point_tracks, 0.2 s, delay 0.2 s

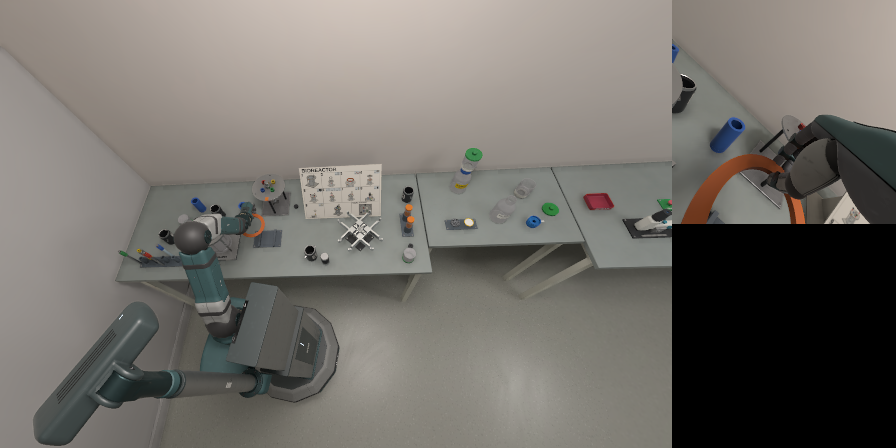R -419 -47 1429, 6 25 97, -5 -96 26, 9, tips 15 34 124, 20 58 125, 4 58 125. Base. Camera 1380, -7 -48 -87
0: (242.3, 206.2, 1.313)
1: (251.1, 216.5, 1.425)
2: (251.3, 210.9, 1.433)
3: (0.015, 0.034, 0.124)
4: (0.020, 0.058, 0.125)
5: (0.004, 0.058, 0.125)
base: (0.000, 0.000, 0.000)

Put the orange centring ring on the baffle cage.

0: (221.8, 199.8, 1.261)
1: (232.1, 210.9, 1.373)
2: (231.7, 207.0, 1.379)
3: (0.016, 0.046, 0.121)
4: (0.020, 0.050, 0.123)
5: (0.004, 0.055, 0.124)
